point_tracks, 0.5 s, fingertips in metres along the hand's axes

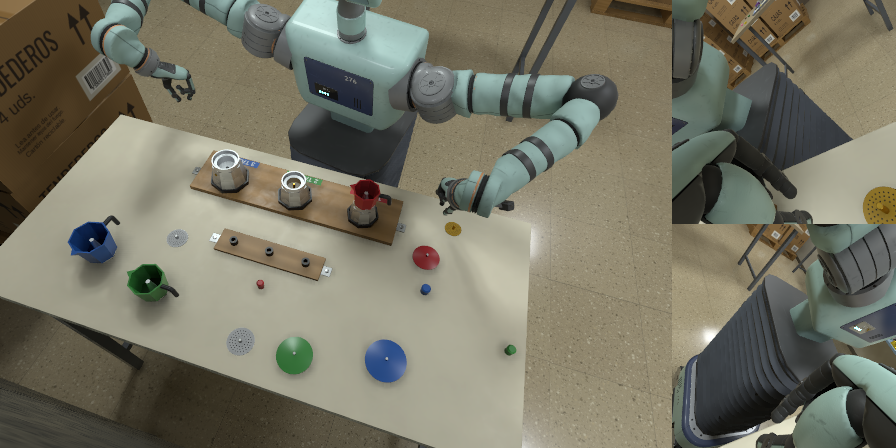R -396 -330 1030, -4 55 84, 96 -22 19, 6, tips 13 26 104, 13 52 106, 5 37 63. L 256 -41 936, -5 55 84, 17 83 -53, 6, tips 13 -26 104, 13 -52 106, 5 -37 63. Base. Camera 821, 4 -55 -83
0: (168.5, 54.4, 0.930)
1: (177.6, 96.8, 1.027)
2: (187.8, 95.3, 1.032)
3 thumb: (0.013, 0.026, 0.104)
4 index: (0.013, 0.052, 0.106)
5 middle: (0.005, 0.037, 0.063)
10: (459.1, 172.3, 0.835)
11: (445.1, 210.0, 0.929)
12: (441.6, 201.0, 0.943)
13 thumb: (0.013, -0.026, 0.104)
14 index: (0.013, -0.052, 0.106)
15 middle: (0.005, -0.037, 0.063)
base: (0.000, 0.000, 0.000)

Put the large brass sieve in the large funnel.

0: (168.4, 54.6, 0.929)
1: (177.4, 97.1, 1.027)
2: (187.7, 95.5, 1.032)
3 thumb: (0.013, 0.026, 0.105)
4 index: (0.013, 0.053, 0.106)
10: (473.9, 186.9, 0.862)
11: (460.1, 221.9, 0.956)
12: (454.9, 213.5, 0.969)
14 index: (0.013, -0.053, 0.105)
